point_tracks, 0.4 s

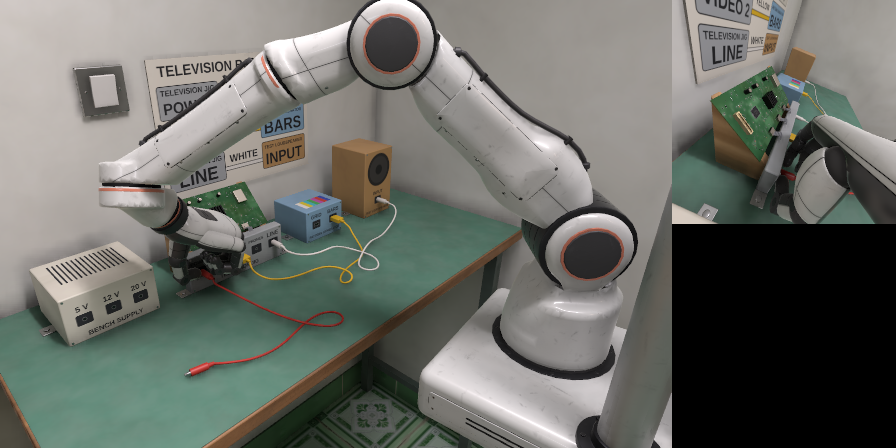R -255 102 923, -17 80 57, 73 -29 62, 6, tips 24 47 155, 25 87 157, 9 61 103, -14 57 93, -30 56 84. Base. Camera 508, 0 -91 -41
0: (205.4, 226.0, 0.855)
1: (198.5, 277.5, 0.915)
2: (210.4, 272.9, 0.931)
3: (0.024, 0.047, 0.155)
4: (0.025, 0.087, 0.157)
5: (0.009, 0.061, 0.103)
6: (-0.014, 0.057, 0.093)
7: (-0.030, 0.056, 0.084)
base: (0.000, 0.000, 0.000)

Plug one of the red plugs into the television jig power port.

0: (209.9, 229.8, 0.848)
1: (202.2, 281.7, 0.907)
2: (214.0, 276.8, 0.924)
5: (0.009, 0.062, 0.105)
6: (-0.014, 0.057, 0.094)
7: (-0.030, 0.055, 0.085)
